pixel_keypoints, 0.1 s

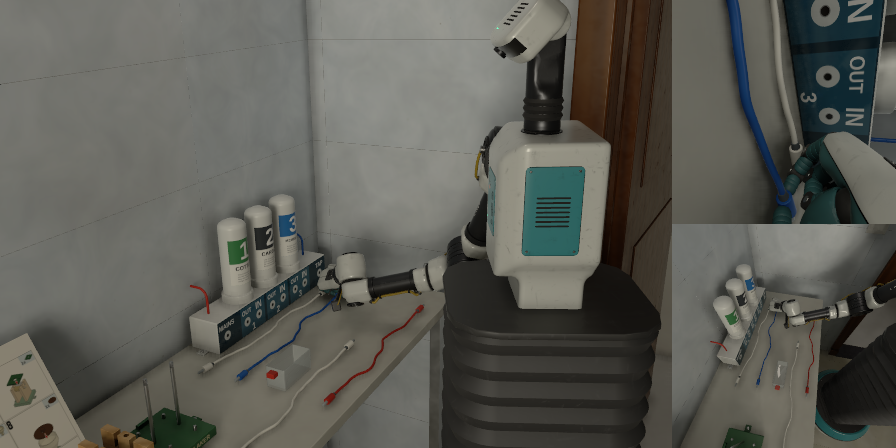R 13 204 1934, 36 47 81, -88 -13 46, 2, tips 17 34 106, 18 60 108, 7 43 66, -9 40 58, -21 40 53. Base. Camera 1646, -4 -94 -33

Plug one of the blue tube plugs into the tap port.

R488578500506603501502602499t502515491i503485491m500500499r500500499l500501499 B500500500
